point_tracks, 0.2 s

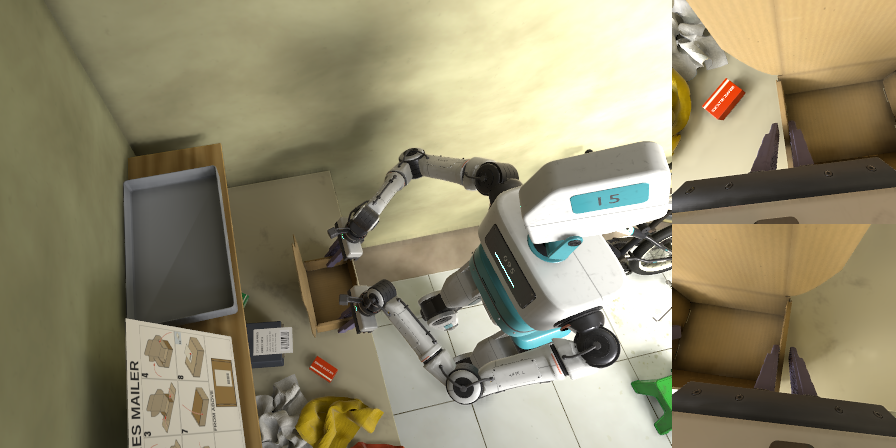R -20 119 1542, -41 52 75, -22 -85 47, 18. L 17 313 1447, -41 50 77, -21 -87 45, 19. Base. Camera 2235, 2 -47 -88
0: (344.5, 241.1, 1.452)
1: (330.3, 264.3, 1.532)
2: (327.7, 253.9, 1.551)
10: (357.9, 310.8, 1.355)
11: (339.3, 318.4, 1.456)
12: (342.0, 330.5, 1.439)
base: (0.000, 0.000, 0.000)

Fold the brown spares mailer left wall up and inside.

0: (343.7, 240.4, 1.465)
1: (329.6, 262.7, 1.547)
2: (327.2, 252.8, 1.564)
10: (357.4, 314.3, 1.359)
11: (339.1, 322.4, 1.460)
12: (341.8, 334.0, 1.442)
